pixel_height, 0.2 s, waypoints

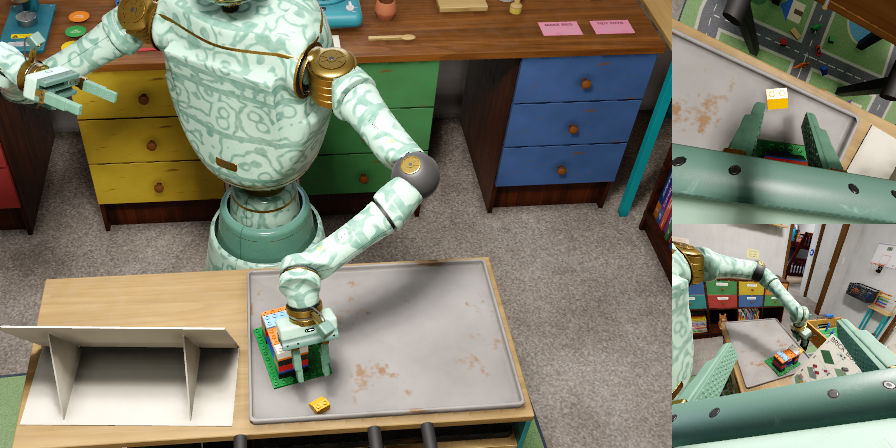R -450 1016 1326, 91 11 -40, -33 -39 -86, 110. L -16 1389 962, 12 91 -39, -96 0 -29, 42. Base. Camera 1490, 2 71 70, 100 -2 0

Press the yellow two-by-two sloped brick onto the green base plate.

R093101475500500500500 L313379084504483501500
